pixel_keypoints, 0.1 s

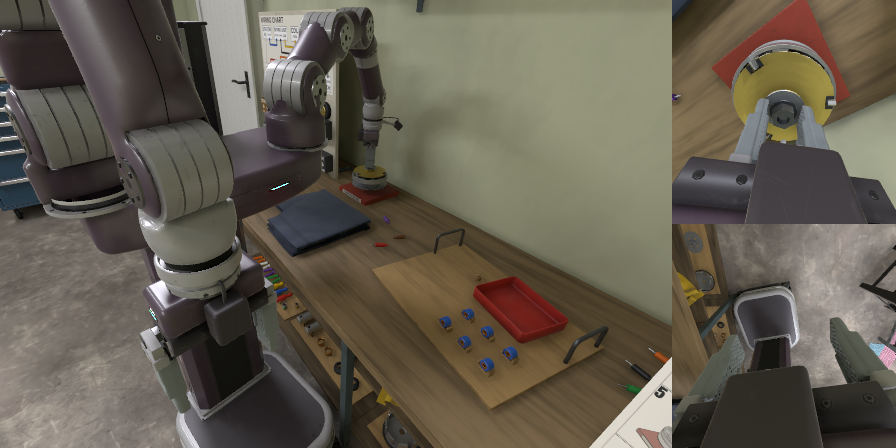R -119 151 367, -1 86 51, -72 35 -60, 94. L 123 -222 1214, -1 86 51, 17 -50 85, 33. Base. Camera 555, 1 -86 -51

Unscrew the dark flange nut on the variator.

R368578499434663500338758500 L535357500537404496529409503 B500500500
